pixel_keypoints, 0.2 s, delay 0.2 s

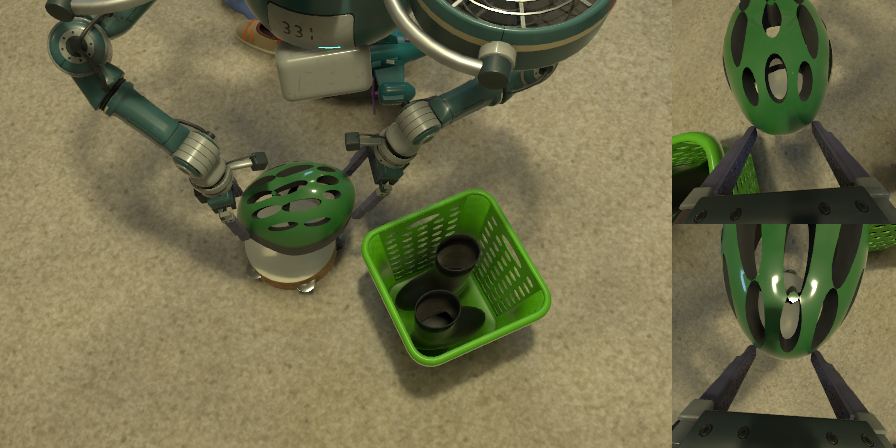R -177 -20 1236, 17 38 91, 19 89 -41, 80. L 33 -60 1249, -44 45 78, -19 -89 40, 80. Camera 1344, -5 -40 -92

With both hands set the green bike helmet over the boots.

R390413448421421450421496449 L564397427528410438533481438
